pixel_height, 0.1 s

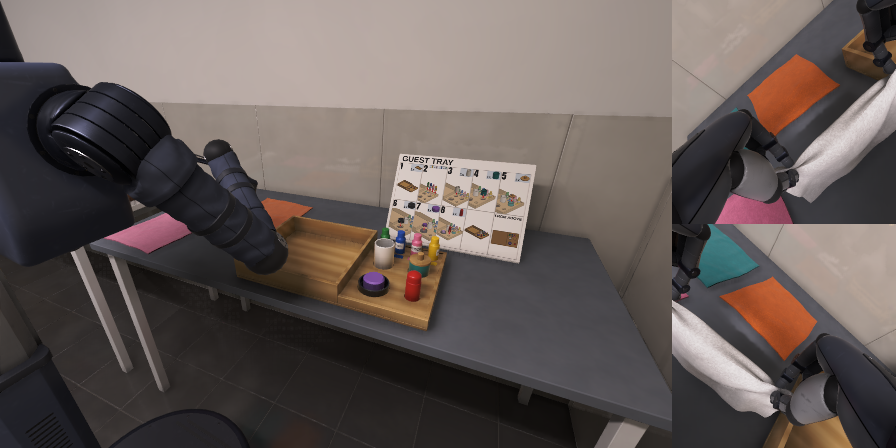R -306 377 913, -8 100 3, 22 -1 98, 0, tips 16 38 124, 16 55 125, 7 45 63, -10 43 56, -22 42 51. L -469 378 987, 7 100 -5, -59 0 -80, 0, tips 16 -35 124, 17 -51 125, 7 -45 63, -11 -43 56, -22 -42 51. Base. Camera 534, -1 43 90, 100 2 0

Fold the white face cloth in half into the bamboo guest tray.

R238205163500500500500t501517493i503483492m500500500r500499500l500500500 L195197162500500500500t502480492i504518492m500500500r500500500l500500500
